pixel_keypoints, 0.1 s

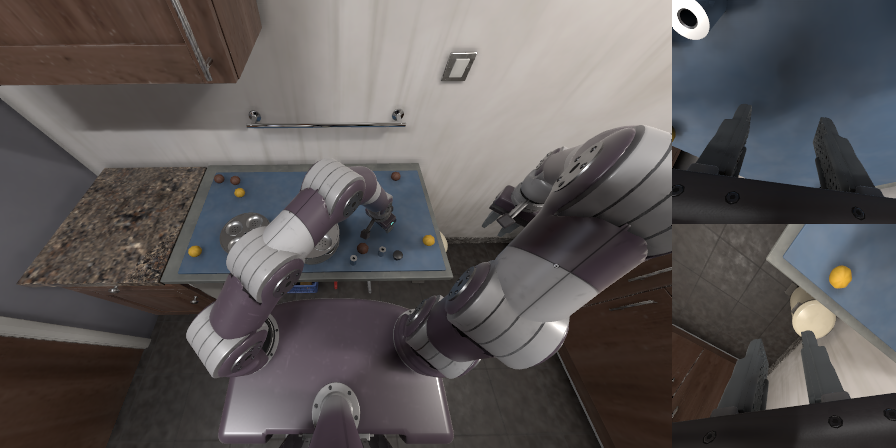R 430 7 604, 7 48 88, -75 -55 36, 33. L 172 -2 837, 24 28 93, -67 -64 37, 58. Base. Head 0 57. Camera 1646, 0 -54 -84

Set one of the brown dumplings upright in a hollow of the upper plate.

R687465499667510500648494500 L537487465527501465544522462 B500500500 E501500
